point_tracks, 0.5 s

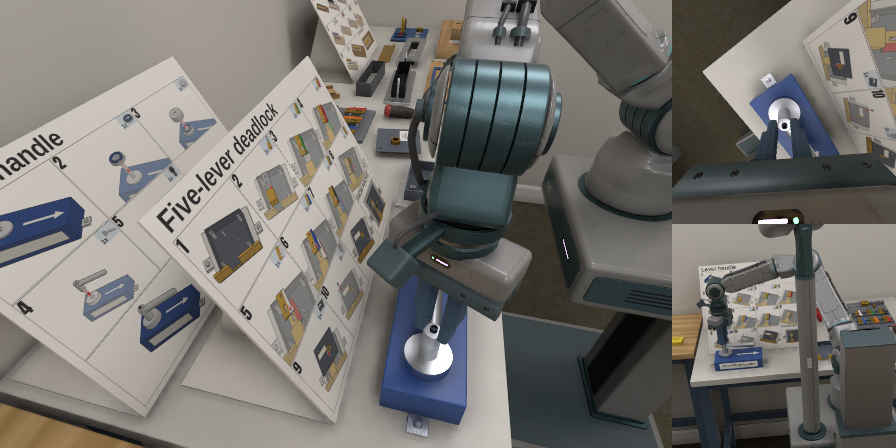R 103 102 404, 1 78 63, -74 -42 53, 16. Base. Camera 452, -2 -77 -64
0: (457.0, 233.4, 0.328)
1: (450.5, 331.8, 0.395)
2: (419.9, 312.4, 0.414)
base: (0.000, 0.000, 0.000)

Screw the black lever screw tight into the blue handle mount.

0: (456.4, 232.8, 0.329)
1: (443.4, 326.6, 0.399)
2: (425.9, 316.5, 0.409)
base: (0.000, 0.000, -0.001)
